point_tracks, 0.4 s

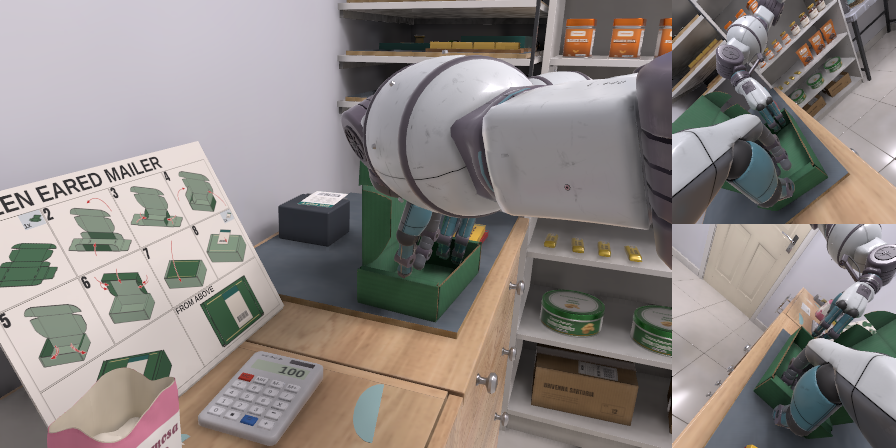R 223 46 1043, -14 92 37, -41 29 -87, 21, tips 21 38 153, 30 79 155, 6 79 154. L 112 56 852, -10 91 39, -49 30 -82, 13, tips 21 -42 153, 30 -76 154, 6 -75 154. Base. Camera 422, 1 -95 -31
0: (470.1, 186.9, 0.998)
1: (457.4, 244.2, 1.061)
2: (452.5, 251.3, 1.025)
3: (0.021, 0.038, 0.153)
4: (0.030, 0.079, 0.155)
5: (0.006, 0.079, 0.154)
10: (421.8, 185.5, 0.805)
11: (404.8, 263.7, 0.838)
12: (413.2, 256.1, 0.865)
13: (0.021, -0.042, 0.153)
14: (0.030, -0.076, 0.154)
15: (0.006, -0.075, 0.154)
base: (0.000, 0.000, 0.000)

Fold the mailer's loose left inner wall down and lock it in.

0: (470.2, 186.9, 0.998)
1: (457.5, 244.2, 1.061)
2: (452.5, 251.3, 1.025)
3: (0.021, 0.037, 0.153)
5: (0.006, 0.079, 0.155)
10: (417.5, 192.5, 0.809)
11: (402.8, 269.4, 0.845)
12: (408.1, 264.9, 0.862)
13: (0.021, -0.048, 0.153)
14: (0.030, -0.068, 0.154)
15: (0.006, -0.067, 0.154)
